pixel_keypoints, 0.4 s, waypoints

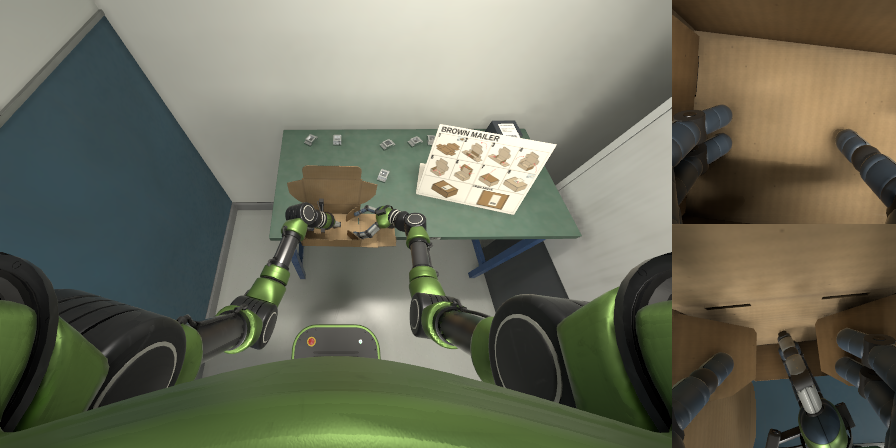R 88 -1 983, -85 23 47, -2 88 -47, 75, tips 0 -47 146, 12 46 147, -12 46 147. L -52 10 1005, -4 17 98, 100 1 4, 76, tips 0 47 145, 12 -45 147, -12 -46 146. Base. Head 0 62. Camera 913, 0 -47 -88

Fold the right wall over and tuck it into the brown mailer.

R572500477542492481542520491t500504500i500497500m500498500 L486496509499504508474504508t500502501i500500500m500501502 B500500500
